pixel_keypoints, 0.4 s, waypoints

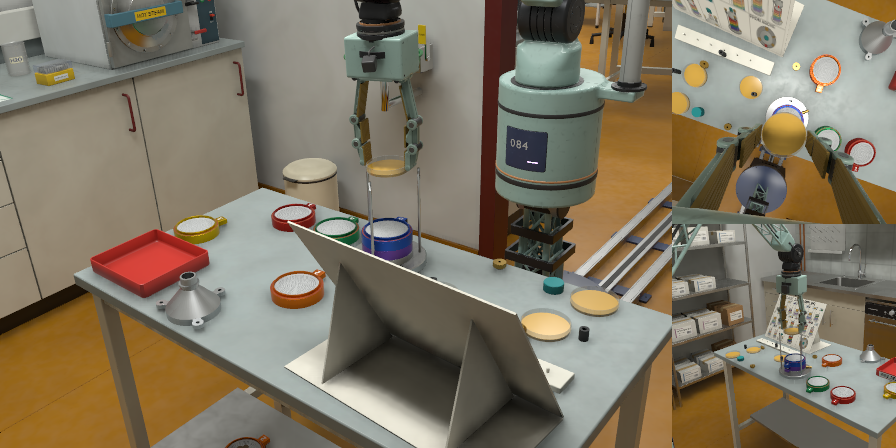R 103 -138 1433, 8 90 43, -87 -15 47, 86. Base. Camera 756, -6 -90 -44

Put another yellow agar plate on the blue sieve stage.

R546380533570467534527457530 B500500500
